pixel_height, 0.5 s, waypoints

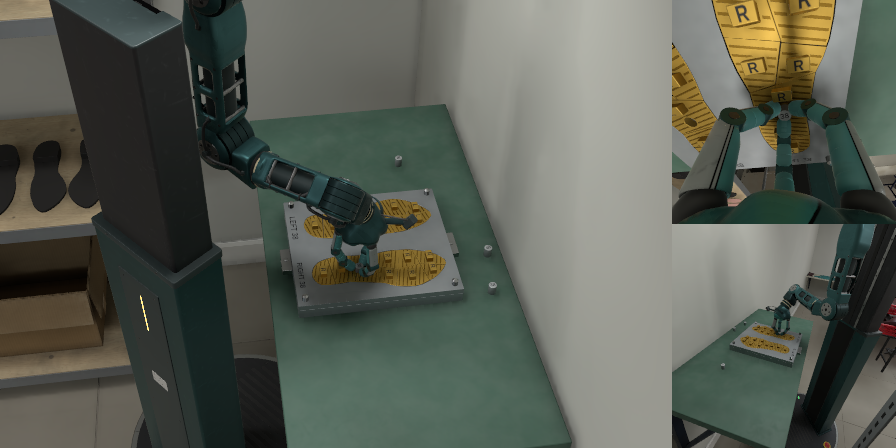R 46 1290 1205, 0 100 1, -52 1 -85, 13, tips 0 -13 153, 13 8 152, -13 7 153. Base. Camera 1339, 0 70 71, 100 0 0

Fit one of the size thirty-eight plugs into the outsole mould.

R358261056500500500516t500492500i506503500m493505500 B500500500
